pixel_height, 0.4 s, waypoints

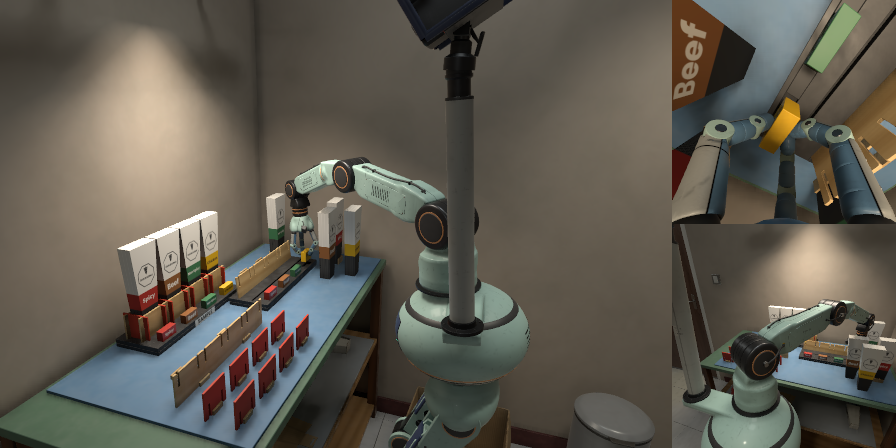R -114 613 1631, 10 99 -5, -94 11 33, 14, tips 0 -21 145, 7 10 141, -7 10 142. Base. Camera 693, 0 29 96, 100 -1 0

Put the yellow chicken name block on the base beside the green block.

R303253074501500500486t500514494i496490496m504491496 B500500500
